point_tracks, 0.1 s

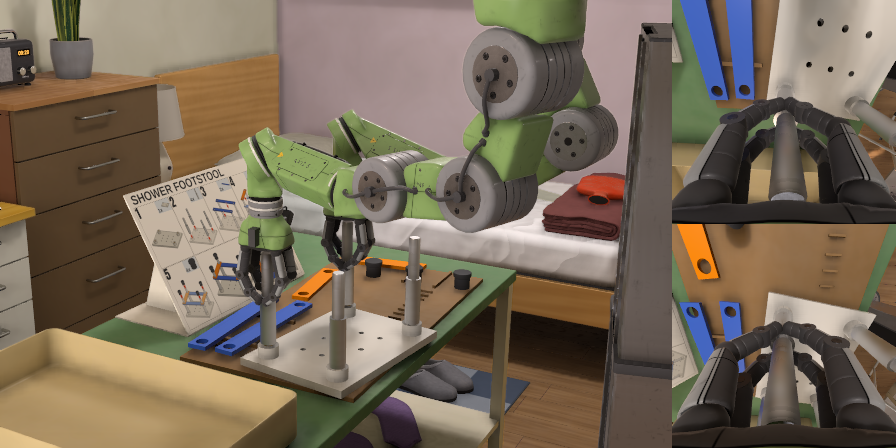R 23 73 1865, -1 96 28, 92 12 -37, 0, tips 19 -9 146, 18 6 146, -18 6 146, -18 -6 146. L -122 125 1676, -1 96 29, 90 13 -42, 0, tips 19 6 146, 18 -5 146, -18 -6 145, -18 10 146. Base. Camera 741, 1 -96 -29
0: (347.8, 200.9, 1.831)
1: (342.0, 259.2, 1.868)
2: (351.5, 260.6, 1.861)
3: (0.019, -0.009, 0.146)
4: (0.018, 0.006, 0.146)
5: (-0.018, 0.006, 0.146)
6: (-0.018, -0.006, 0.146)
10: (265.0, 229.0, 1.642)
11: (270.7, 294.9, 1.672)
12: (260.9, 293.1, 1.680)
13: (0.019, 0.006, 0.146)
14: (0.018, -0.005, 0.146)
15: (-0.018, -0.006, 0.145)
16: (-0.018, 0.010, 0.146)
base: (0.000, 0.000, 0.000)

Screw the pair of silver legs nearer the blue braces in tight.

0: (347.7, 200.8, 1.832)
1: (343.6, 258.4, 1.874)
2: (350.0, 261.0, 1.859)
3: (0.018, -0.001, 0.142)
4: (0.018, -0.006, 0.140)
5: (-0.018, -0.006, 0.140)
6: (-0.018, 0.007, 0.140)
10: (265.2, 228.8, 1.641)
11: (268.5, 295.5, 1.668)
12: (262.6, 292.1, 1.683)
13: (0.018, -0.003, 0.142)
14: (0.018, 0.008, 0.139)
15: (-0.018, 0.004, 0.140)
16: (-0.018, -0.003, 0.140)
